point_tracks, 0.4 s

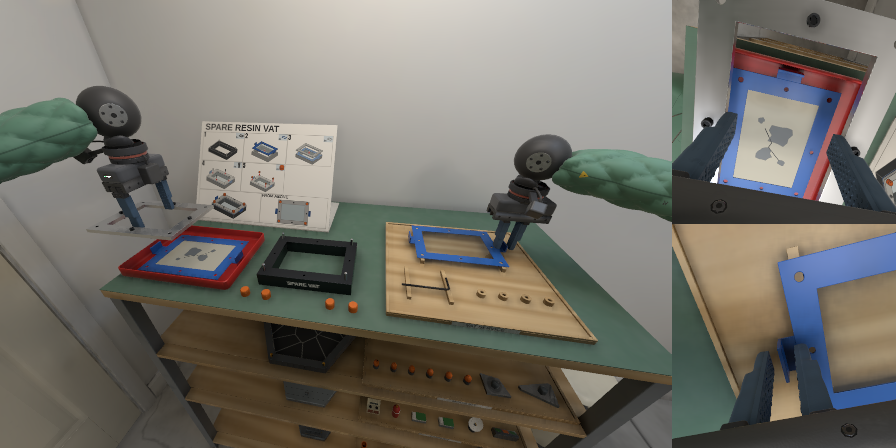R 410 47 593, 0 86 51, -99 -9 15, 20. L -415 -25 555, 0 86 51, 16 -51 85, 79. Base. Camera 378, 0 -86 -51
0: (522.9, 197.3, 0.531)
1: (512.4, 243.1, 0.590)
2: (494.6, 241.5, 0.595)
10: (130.2, 159.7, 0.493)
11: (168.8, 202.5, 0.597)
12: (134.4, 222.9, 0.513)
base: (0.000, 0.000, 0.000)

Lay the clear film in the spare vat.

0: (523.1, 197.1, 0.531)
1: (508.1, 242.5, 0.591)
2: (499.2, 241.7, 0.594)
10: (130.0, 159.3, 0.493)
11: (173.1, 199.5, 0.610)
12: (127.7, 226.4, 0.500)
